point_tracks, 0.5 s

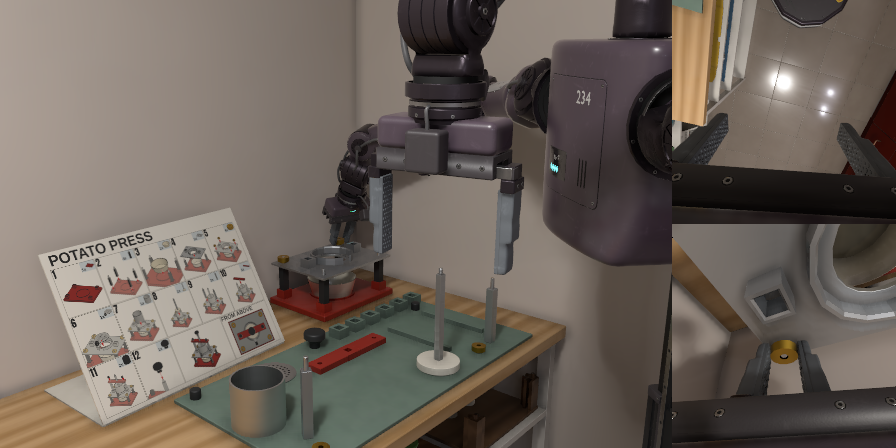R 10 36 1766, -20 77 61, -87 14 -47, 27. L 96 23 650, 1 97 26, 84 13 -53, 110. Base. Camera 615, -1 -97 -26
0: (348.9, 199.5, 1.693)
1: (346.9, 235.8, 1.777)
2: (330.7, 238.7, 1.755)
10: (443.3, 116.5, 0.619)
11: (507.6, 258.8, 0.616)
12: (377.8, 237.3, 0.684)
base: (0.000, 0.000, 0.000)

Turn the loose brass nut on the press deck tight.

0: (336.1, 200.8, 1.687)
1: (349.9, 238.1, 1.764)
2: (325.3, 238.0, 1.767)
10: (442.6, 116.7, 0.619)
11: (506.9, 259.0, 0.616)
12: (377.2, 237.3, 0.685)
